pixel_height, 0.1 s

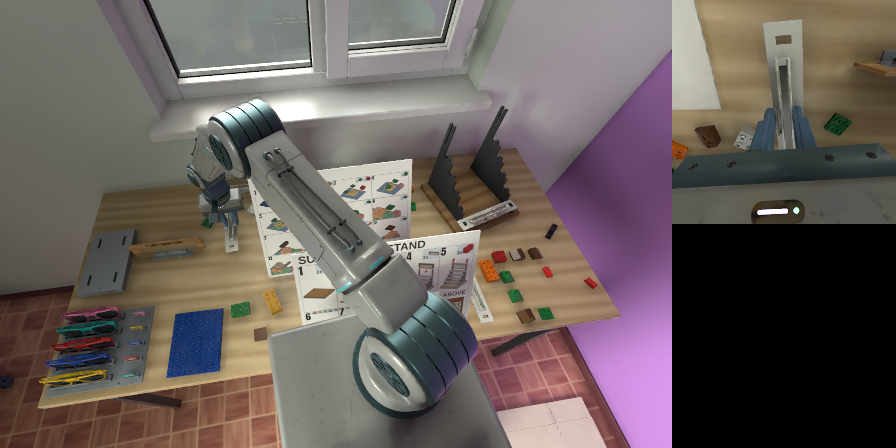R -318 819 537, 0 100 0, -97 0 -24, 20. Base. Head -14 57. Camera 872, 0 84 54, 100 0 0

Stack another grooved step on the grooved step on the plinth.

R226209108500502500481 B500500500
